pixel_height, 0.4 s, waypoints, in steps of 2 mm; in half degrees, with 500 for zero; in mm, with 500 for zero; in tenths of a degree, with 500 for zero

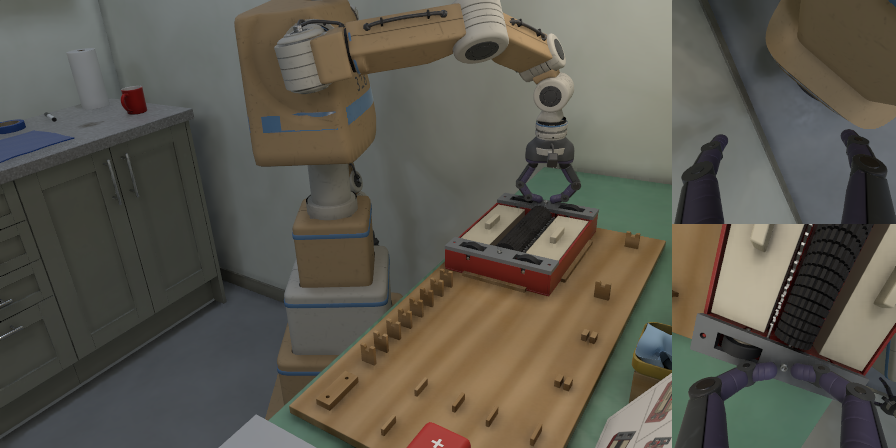R 396 520 1100, 0 100 0, -95 0 30, 13, tips 0 -15 130, 0 14 130. L 15 946 1616, 9 100 -1, -82 6 -57, 126, tips 0 75 146, 0 -74 147. Base. Camera 1409, -4 43 90, 100 9 0

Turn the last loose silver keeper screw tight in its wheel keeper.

R545203445500399500499t500500500i500500500 L366268232500500500500t500500500i500500500
